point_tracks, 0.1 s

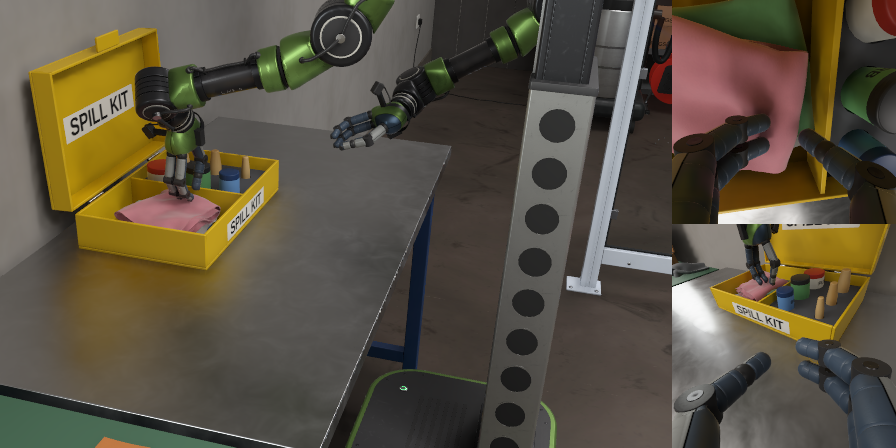R 14 -176 1722, -87 46 -18, -38 -41 83, 23, tips 0 -20 146, 12 19 147, -12 20 147. L -287 -70 1583, 0 85 52, 39 -48 78, 25, tips 0 22 145, 12 -20 146, -12 -20 146. Base. Camera 713, 4 -90 -43
0: (389.7, 116.0, 1.744)
1: (345.4, 143.8, 1.705)
2: (337.6, 137.3, 1.740)
3: (0.000, -0.020, 0.146)
4: (0.012, 0.019, 0.147)
5: (-0.012, 0.020, 0.147)
10: (182.7, 131.4, 1.520)
11: (194.8, 182.0, 1.601)
12: (182.8, 192.3, 1.566)
13: (0.000, 0.022, 0.145)
14: (0.012, -0.020, 0.146)
15: (-0.012, -0.020, 0.146)
base: (0.000, 0.000, 0.000)

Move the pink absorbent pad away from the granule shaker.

0: (389.7, 116.1, 1.744)
1: (345.3, 143.8, 1.705)
2: (337.5, 137.3, 1.740)
3: (0.000, -0.021, 0.146)
4: (0.012, 0.020, 0.147)
5: (-0.012, 0.019, 0.147)
10: (182.9, 136.9, 1.525)
11: (195.0, 187.1, 1.605)
12: (182.9, 197.5, 1.570)
13: (0.000, 0.021, 0.145)
14: (0.012, -0.020, 0.147)
